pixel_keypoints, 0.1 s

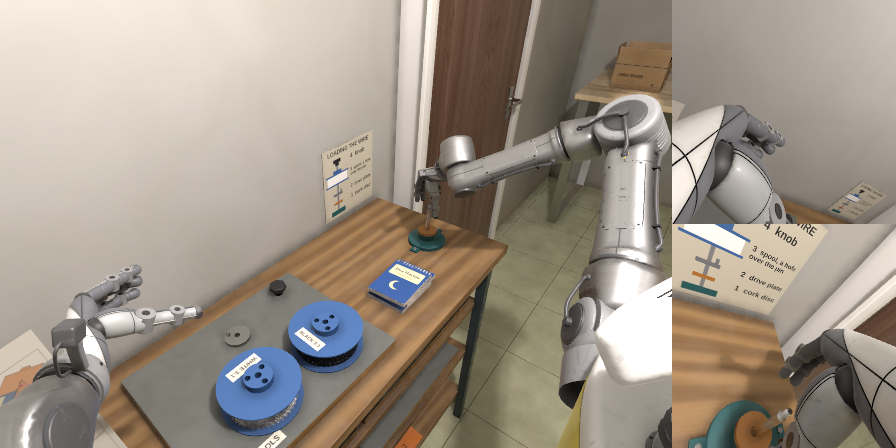R 259 -53 1200, 4 83 56, -21 -54 81, 79, tips 11 3 134, 25 99 136, 7 99 135, -11 44 71. L -232 90 554, 53 -24 81, 84 26 -47, 104, tips 9 10 133, 25 -112 135, 7 -113 135, -11 -113 131. Base. Camera 1599, -4 -84 -54

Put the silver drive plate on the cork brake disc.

R588411467590484475576450477t500500500i500500500m500500500r500500500 L229661499356625499296577499 B500500500
